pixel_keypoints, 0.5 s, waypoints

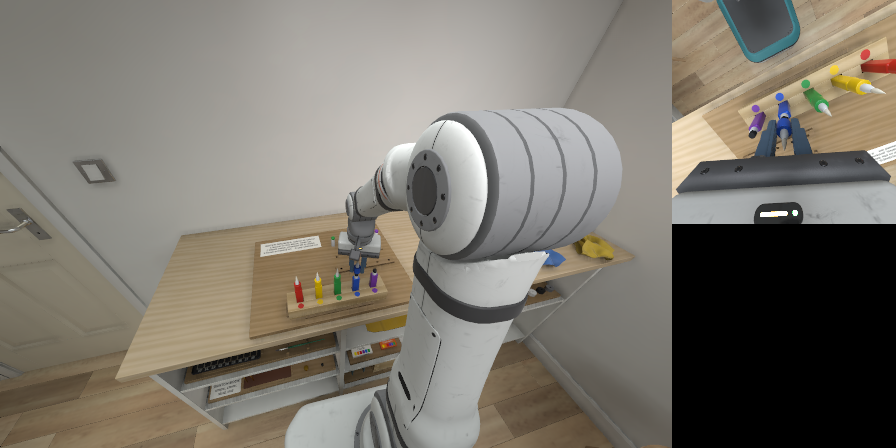R 63 132 670, 0 78 63, -99 -9 11, 20. Base. Camera 679, 0 -79 -62

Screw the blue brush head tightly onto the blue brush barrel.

R522525513523569513516568510
